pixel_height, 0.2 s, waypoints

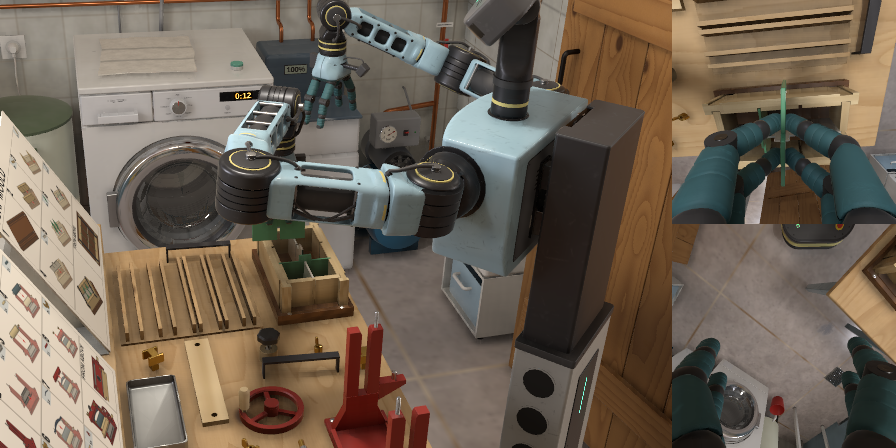R 15 727 1840, 0 100 0, -54 0 -84, 112, tips 19 -66 131, 19 66 131, -19 66 131, -19 -66 131. L -77 802 1491, 0 100 -2, -18 2 98, 0, tips 19 6 130, 19 -8 131, -19 -7 131, -19 6 131. Base. Camera 955, 2 48 88, 100 -4 0

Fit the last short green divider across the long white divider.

R329111229500500500500 L295214138500490500500t500479488i500531479m500532478r500470479 B500500500
